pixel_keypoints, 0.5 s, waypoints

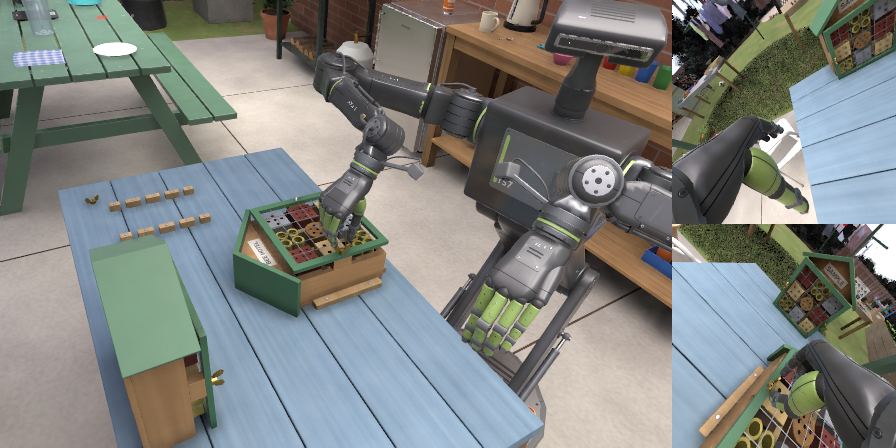R 13 29 1002, -8 80 59, -71 37 -59, 15, tips 17 26 124, 14 68 126, 7 44 75, -10 41 66, -22 39 59. L 226 132 697, -8 80 60, 72 -37 59, 96, tips 15 12 123, 21 -106 124, 4 -106 125, -13 -107 122, -28 -104 102. Base. Camera 771, 8 -80 -60

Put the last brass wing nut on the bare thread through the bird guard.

R443377598448447585436449598t498501500i501498500m500500500r500500500l500500500 L682540501 B500500500
